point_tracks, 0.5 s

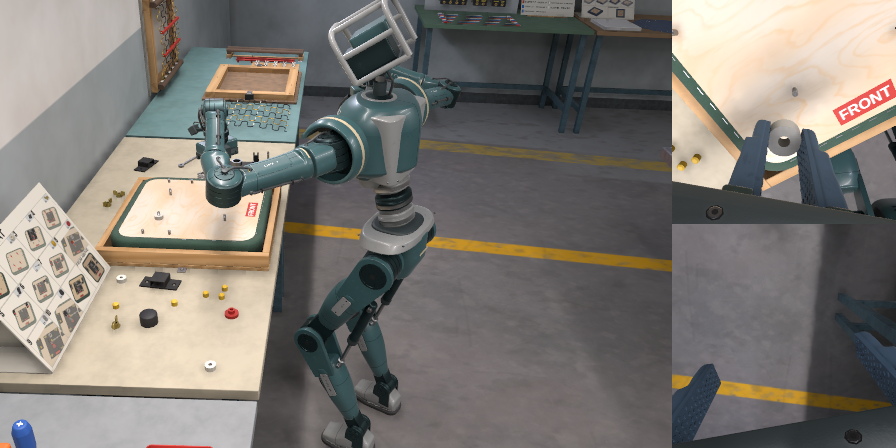R 107 -395 2385, -4 87 50, -97 9 -24, 110. L -335 -127 1832, -3 87 49, 71 -32 62, 23. Base. Camera 1030, 4 -87 -50
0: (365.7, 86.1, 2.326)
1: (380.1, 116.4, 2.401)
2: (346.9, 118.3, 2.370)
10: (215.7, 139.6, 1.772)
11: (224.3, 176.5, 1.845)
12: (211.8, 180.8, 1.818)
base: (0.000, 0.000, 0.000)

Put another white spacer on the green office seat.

0: (365.7, 86.2, 2.326)
1: (380.2, 116.5, 2.401)
2: (347.0, 118.4, 2.370)
10: (218.3, 165.4, 1.835)
11: (225.9, 200.2, 1.907)
12: (215.2, 204.3, 1.883)
